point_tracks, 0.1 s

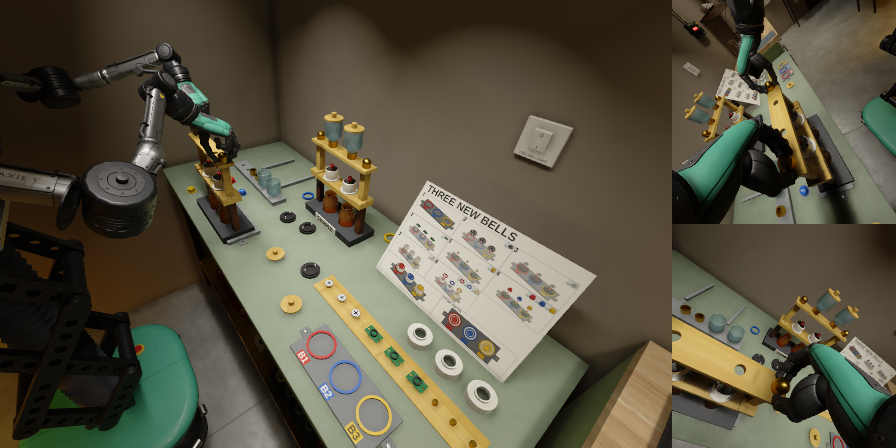R -318 -187 843, -4 77 63, 86 -30 42, 21, tips 14 28 124, 24 65 126, 7 64 126, -9 40 58, -21 39 53. L -456 -308 982, -4 77 63, -69 -48 54, 20, tips 16 -29 125, 24 -64 125, 6 -65 125, -10 -42 57, -22 -41 52. Base. Camera 1443, 4 -78 -62
0: (211.7, 112.6, 0.767)
1: (213.6, 157.4, 0.834)
2: (228.6, 154.3, 0.851)
3: (0.014, 0.028, 0.124)
4: (0.024, 0.065, 0.126)
5: (0.007, 0.064, 0.126)
6: (-0.009, 0.040, 0.058)
7: (-0.021, 0.039, 0.053)
10: (184.4, 89.5, 0.906)
11: (191.9, 126.5, 0.993)
12: (197.4, 130.3, 0.971)
13: (0.016, -0.029, 0.125)
14: (0.024, -0.064, 0.125)
15: (0.006, -0.065, 0.125)
16: (-0.010, -0.042, 0.057)
17: (-0.022, -0.041, 0.052)
base: (0.000, 0.000, 0.000)

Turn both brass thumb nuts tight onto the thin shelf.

0: (211.5, 112.4, 0.767)
1: (214.2, 158.5, 0.828)
2: (227.2, 153.1, 0.856)
3: (0.014, 0.027, 0.124)
4: (0.024, 0.067, 0.125)
5: (0.007, 0.066, 0.126)
6: (-0.009, 0.039, 0.059)
10: (184.2, 89.3, 0.905)
11: (189.2, 126.9, 0.987)
12: (199.4, 129.5, 0.975)
13: (0.016, -0.028, 0.125)
14: (0.024, -0.065, 0.125)
15: (0.006, -0.068, 0.125)
16: (-0.010, -0.042, 0.058)
17: (-0.022, -0.040, 0.053)
